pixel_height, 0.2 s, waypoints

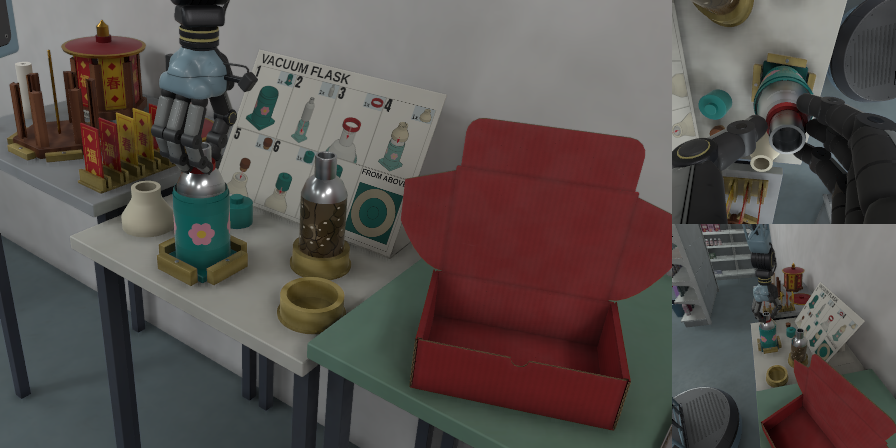R -196 454 1078, -2 100 -2, -51 -3 -86, 43, tips 0 -31 176, 30 22 176, 0 35 178, -30 22 176. Camera 622, 3 47 88, 100 -6 0

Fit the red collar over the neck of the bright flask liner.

R200153167500500500498t500500500i500500500m500500500r500500500
